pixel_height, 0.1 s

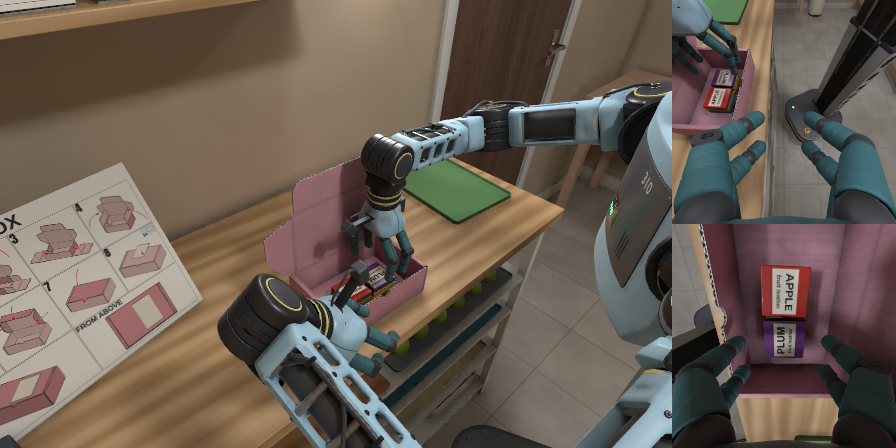R 87 575 635, 0 100 0, -63 0 77, 78, tips 19 -48 131, 19 47 131, -19 47 131, -19 -47 131. L 50 494 387, 54 70 46, 65 0 -76, 40, tips 19 28 131, 19 -28 131, -19 -28 131, -19 28 131. Base. Camera 659, 0 61 79, 100 -1 0

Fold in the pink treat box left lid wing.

R390248110500472500501t500499500i500501500m500501500r500499500 L368334165500500500501i500500500m500500500r500500500 B500500500
